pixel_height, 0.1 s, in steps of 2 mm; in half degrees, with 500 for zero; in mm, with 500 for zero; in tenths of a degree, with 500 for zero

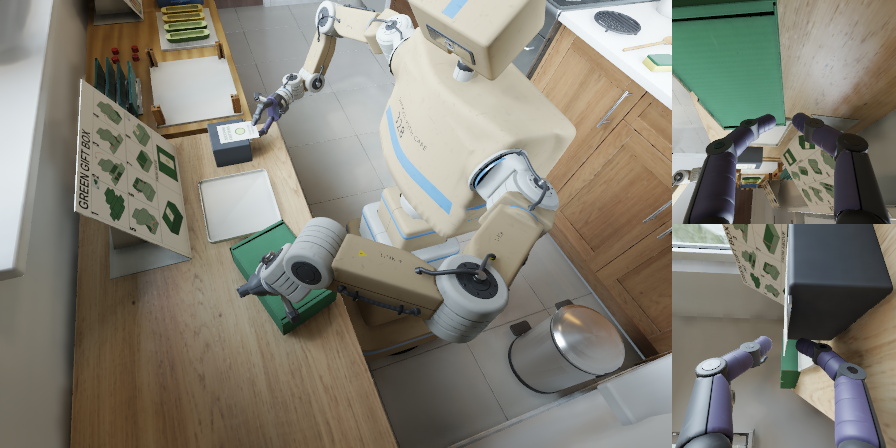R -189 781 889, -43 0 -90, 0 100 0, 24, tips 0 -21 146, 0 20 147. L -103 695 336, -31 87 37, -80 -4 -59, 16, tips 0 17 146, 0 -16 146. Base. Camera 1608, 6 82 57, 100 -7 0

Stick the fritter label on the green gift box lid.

R255126413500500500493t500505500i500495500 L260279456500500500501t500500500i500500500 B500500500
